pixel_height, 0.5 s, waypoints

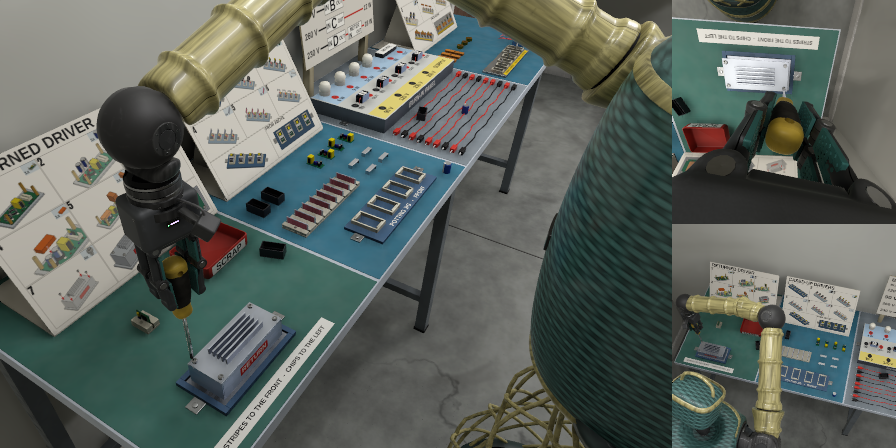R -201 504 499, 0 100 -1, -70 0 -72, 31. Base. Camera 726, 2 62 78, 100 -3 0

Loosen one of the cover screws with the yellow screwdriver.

R175282222500565500495
